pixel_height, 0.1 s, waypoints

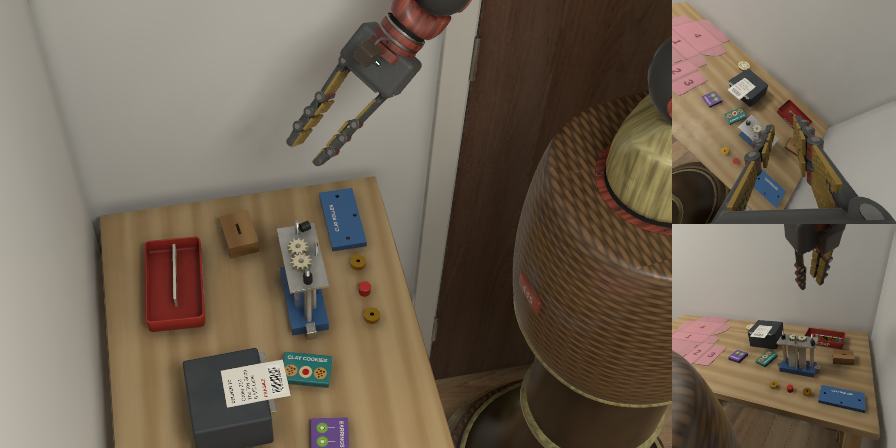R -25 1040 972, -60 74 -31, -73 -34 59, 30. Camera 1359, 0 78 62, 100 0 0

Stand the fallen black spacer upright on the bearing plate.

R314159280499501500500
